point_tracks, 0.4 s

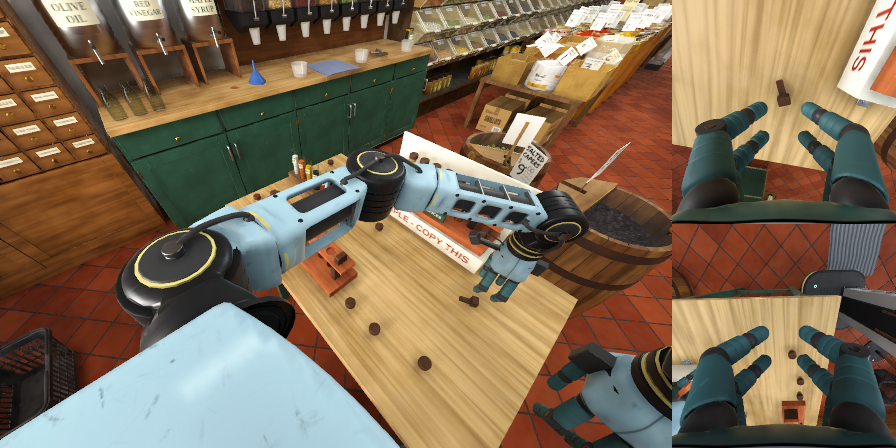R 299 240 309, 0 69 73, -78 46 -43, 30, tips 19 -23 131, 19 23 131, -19 23 131, -19 -23 131. L 355 140 552, -1 69 73, 60 -58 55, 34, tips 19 25 131, 19 -25 131, -19 -25 131, -19 25 131. Base. Head 50 47. Camera 595, 0 -68 -73
0: (655.7, 393.1, 0.222)
1: (572.3, 393.7, 0.320)
2: (558.1, 424.3, 0.298)
3: (0.019, -0.023, 0.131)
4: (0.019, 0.023, 0.131)
5: (-0.019, 0.023, 0.131)
6: (-0.019, -0.023, 0.131)
10: (517.7, 252.7, 0.464)
11: (491.2, 275.4, 0.566)
12: (485.4, 292.1, 0.537)
13: (0.019, 0.025, 0.131)
14: (0.019, -0.025, 0.131)
15: (-0.019, -0.025, 0.131)
16: (-0.019, 0.025, 0.131)
base: (0.000, 0.000, 0.000)
head: (0.877, 0.815)

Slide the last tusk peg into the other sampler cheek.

0: (655.8, 393.2, 0.222)
1: (572.3, 393.9, 0.320)
2: (558.3, 424.2, 0.298)
4: (0.019, 0.024, 0.131)
5: (-0.019, 0.022, 0.130)
6: (-0.019, -0.022, 0.130)
10: (520.0, 265.6, 0.481)
11: (491.2, 284.2, 0.586)
12: (492.3, 303.8, 0.551)
13: (0.019, 0.026, 0.131)
head: (0.875, 0.816)
